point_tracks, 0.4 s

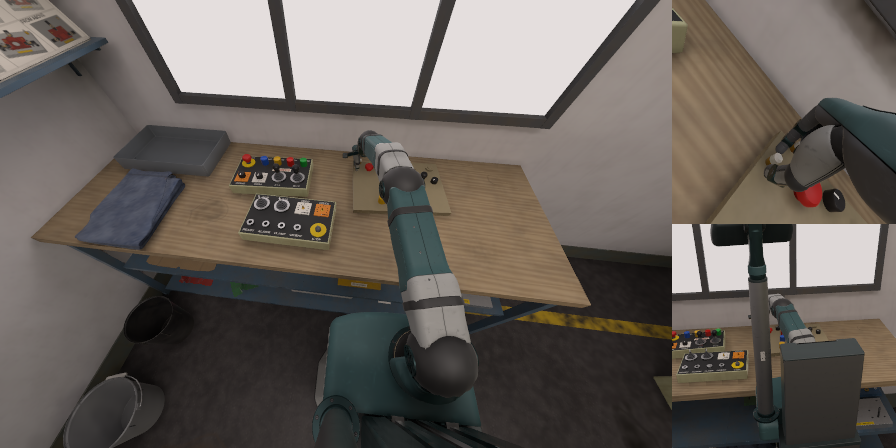R 93 -270 1036, 0 57 82, -9 -82 57, 9, tips 15 29 124, 16 62 126, 6 43 74. Base. Camera 747, 0 -57 -82
0: (357.3, 142.2, 0.937)
1: (355.6, 166.8, 1.028)
2: (354.7, 162.5, 1.045)
3: (0.015, 0.029, 0.124)
4: (0.016, 0.062, 0.126)
5: (0.006, 0.043, 0.074)
base: (0.000, 0.000, 0.000)

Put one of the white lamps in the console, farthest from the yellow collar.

0: (357.3, 142.3, 0.938)
1: (355.4, 166.2, 1.031)
2: (354.8, 163.3, 1.043)
3: (0.015, 0.035, 0.124)
4: (0.017, 0.054, 0.125)
